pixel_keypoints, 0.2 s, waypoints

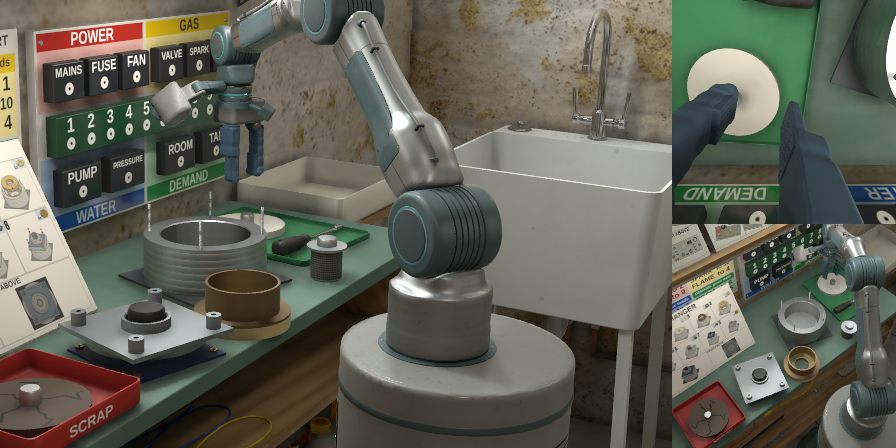R -196 -94 2124, -4 96 26, -68 17 -71, 44. Base. Camera 632, 4 -96 -27

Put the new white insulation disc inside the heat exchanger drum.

R409359532419444532395451533 B499499500
